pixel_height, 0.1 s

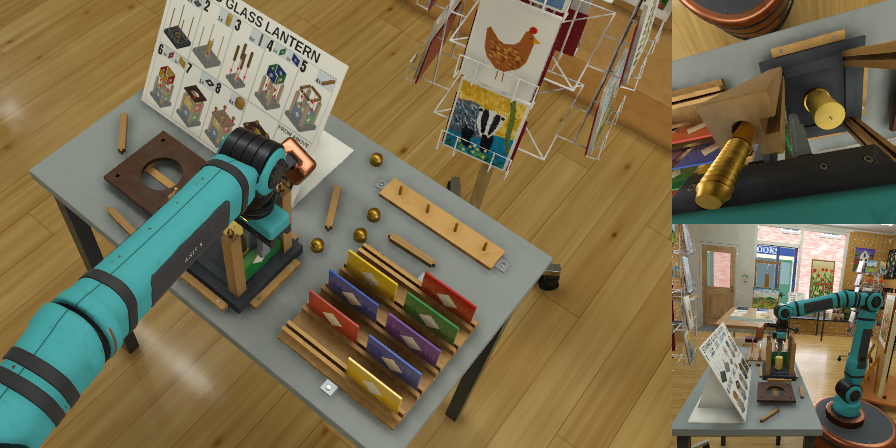R -87 1076 683, 0 100 0, -77 0 64, 16. Camera 1172, 3 83 56, 100 -4 0

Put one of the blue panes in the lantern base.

R257244096500500500500
